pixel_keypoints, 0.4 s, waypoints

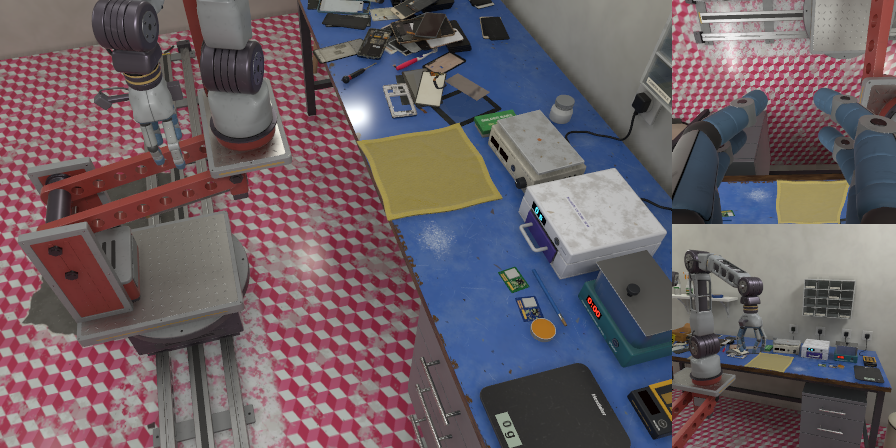R -315 -145 1076, 3 64 77, -24 -74 63, 37, tips 18 -21 152, 18 32 152, -18 39 152, -18 -43 152. Base. Camera 1784, -3 -64 -77

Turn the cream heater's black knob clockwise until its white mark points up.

R326318503341402512335385495t500509495i500483497m500495498r500505499 B500500500
